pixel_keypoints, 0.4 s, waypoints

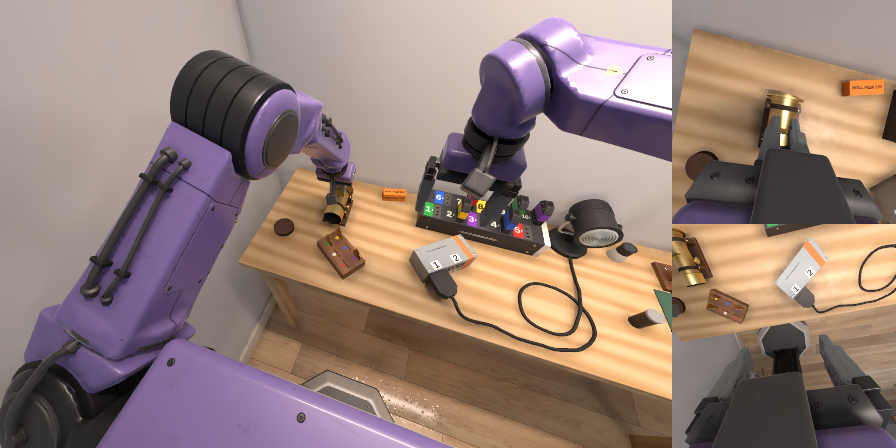R 194 -25 427, 0 60 80, 95 25 -19, 94. L 11 -114 763, 12 24 96, 96 22 -17, 14. Camera 651, 0 -60 -80

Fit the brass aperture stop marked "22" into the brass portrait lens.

R648386500 L498425526506450524499449520
